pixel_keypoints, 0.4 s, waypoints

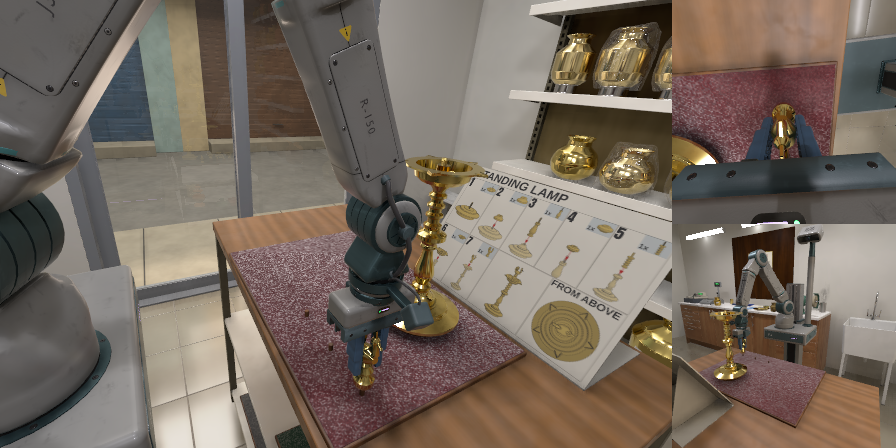R 42 197 485, -6 92 40, -87 15 -48, 26. Camera 447, 6 -92 -40

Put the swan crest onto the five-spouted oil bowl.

R545468471539583467532593479
